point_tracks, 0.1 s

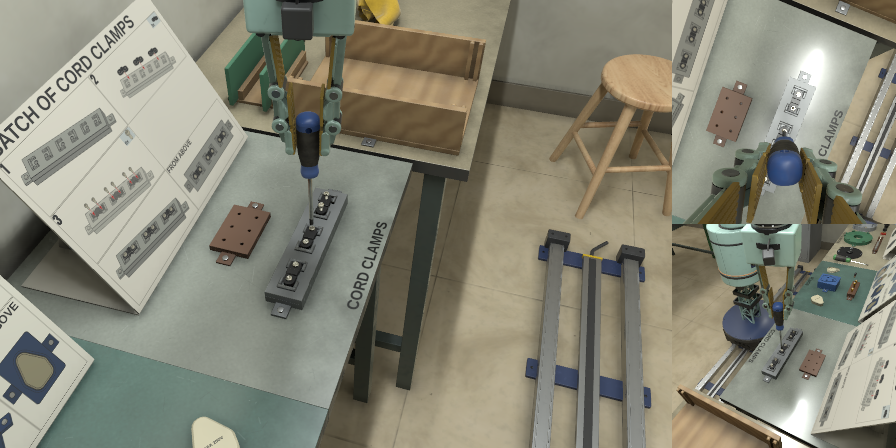R -37 -119 829, 0 70 72, 100 4 -4, 32. Camera 726, 0 -70 -71
0: (303.6, 51.3, 0.743)
1: (287.3, 131.9, 0.830)
2: (326.5, 133.4, 0.828)

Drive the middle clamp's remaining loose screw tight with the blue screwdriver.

0: (305.4, 51.3, 0.743)
1: (301.1, 134.0, 0.827)
2: (315.8, 131.4, 0.831)
